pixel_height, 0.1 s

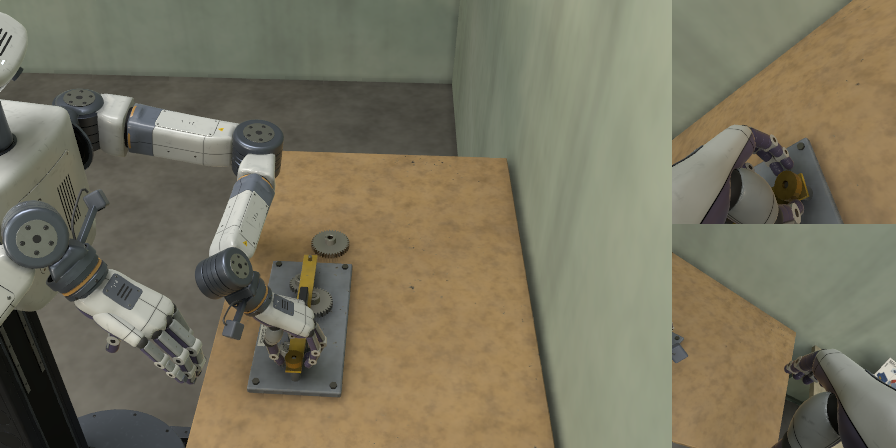R -243 748 640, 0 100 0, 97 0 -23, 96, tips 15 -12 123, 21 106 124, 4 106 125, -13 107 122, -28 104 102. L -87 1037 872, 0 100 -1, -100 0 -4, 34, tips 15 -22 124, 24 -71 125, 6 -71 125, -10 -40 66, -21 -40 59. Camera 1105, -1 64 77, 100 1 0

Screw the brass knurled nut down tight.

L293357068501440501501t500499500i500501500m500501500r500500500l500500500
